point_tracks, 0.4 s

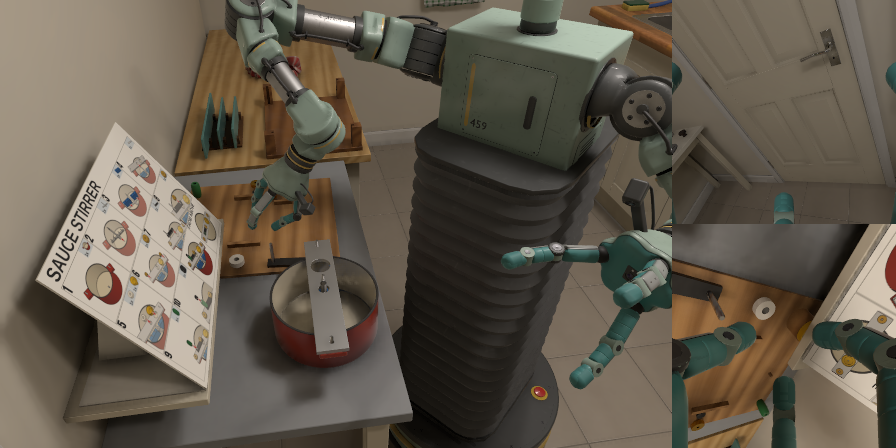R -152 -12 1018, -52 69 50, -85 -41 -32, 46, tips 0 -31 147, 27 16 146, -27 15 146. L 242 90 509, -88 37 -30, -47 -59 65, 142, tips 0 82 147, 71 -41 147, -71 -41 147. Base. Camera 788, -3 -78 -62
0: (288.9, 174.3, 0.958)
1: (275.8, 223.8, 1.028)
2: (247.0, 210.7, 1.007)
3: (0.000, -0.031, 0.147)
4: (0.027, 0.016, 0.146)
5: (-0.027, 0.015, 0.146)
10: (648.0, 264.4, 0.546)
11: (512.9, 260.0, 0.562)
12: (636.9, 371.7, 0.456)
13: (0.000, 0.082, 0.147)
14: (0.071, -0.041, 0.147)
15: (-0.071, -0.041, 0.147)
base: (0.000, 0.000, 0.000)

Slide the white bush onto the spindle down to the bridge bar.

0: (258.2, 189.8, 1.031)
1: (262.7, 233.6, 1.113)
2: (233.3, 231.5, 1.090)
4: (0.027, 0.016, 0.147)
5: (-0.027, 0.016, 0.146)
10: (646.6, 263.3, 0.546)
11: (511.9, 259.0, 0.563)
12: (635.5, 370.1, 0.457)
